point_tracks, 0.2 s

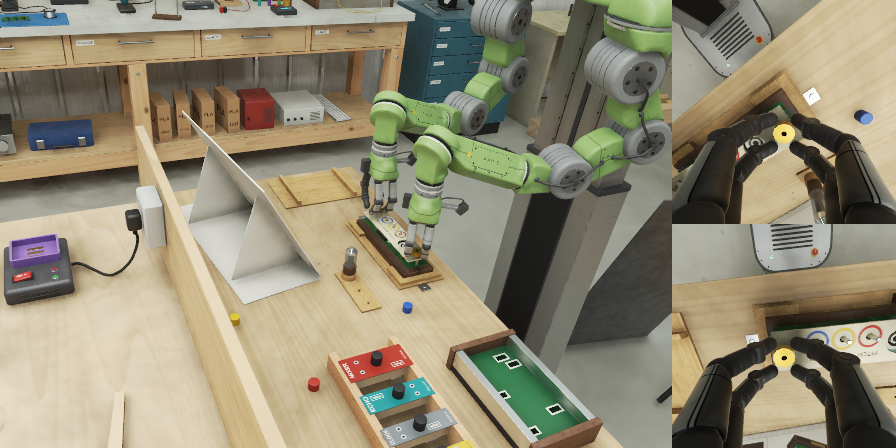R 101 -45 1490, -8 83 55, 35 54 -77, 14, tips 18 -15 146, 18 15 146, -18 15 147, -18 -15 147. L 183 56 1347, -8 83 55, -20 52 -83, 13, tips 18 15 147, 18 -15 146, -18 -15 147, -18 15 146. Base. Camera 837, 8 -84 -54
0: (381.2, 162.0, 1.425)
1: (372.8, 201.4, 1.503)
2: (378.2, 208.3, 1.477)
3: (0.018, -0.015, 0.146)
4: (0.018, 0.015, 0.146)
5: (-0.018, 0.015, 0.147)
6: (-0.018, -0.015, 0.147)
10: (424.7, 202.5, 1.281)
11: (415.3, 251.9, 1.333)
12: (416.6, 243.7, 1.361)
13: (0.018, 0.015, 0.147)
14: (0.018, -0.015, 0.146)
15: (-0.018, -0.015, 0.147)
16: (-0.018, 0.015, 0.146)
base: (0.000, 0.000, 0.000)

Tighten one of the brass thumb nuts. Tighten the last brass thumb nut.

0: (381.4, 161.9, 1.426)
1: (370.3, 202.2, 1.499)
2: (381.2, 207.3, 1.482)
3: (0.018, -0.015, 0.147)
5: (-0.018, 0.016, 0.146)
6: (-0.018, -0.015, 0.146)
10: (424.5, 202.7, 1.282)
11: (419.0, 252.2, 1.335)
12: (412.6, 243.8, 1.360)
13: (0.018, 0.014, 0.146)
14: (0.018, -0.014, 0.146)
16: (-0.018, 0.015, 0.147)
